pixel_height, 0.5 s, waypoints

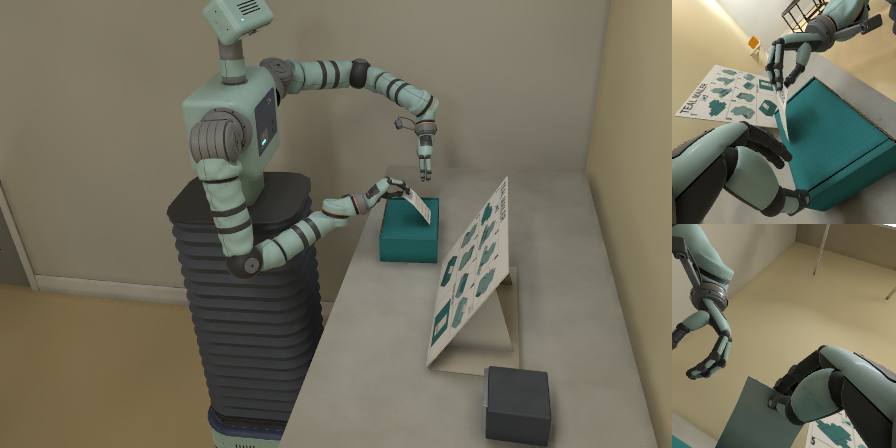R 140 756 1491, 89 37 28, 41 -91 -9, 0, tips 14 36 103, 18 43 105, 5 42 105. L 208 769 1625, 0 100 0, -1 0 100, 36, tips 13 -15 104, 18 -63 105, 4 -64 105. Base. Camera 922, -3 49 87, 100 7 0

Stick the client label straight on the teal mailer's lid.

R402195153500500500500t504522489i498482490m500491495 L423173153500500500499t500500500m500501500 B500500500
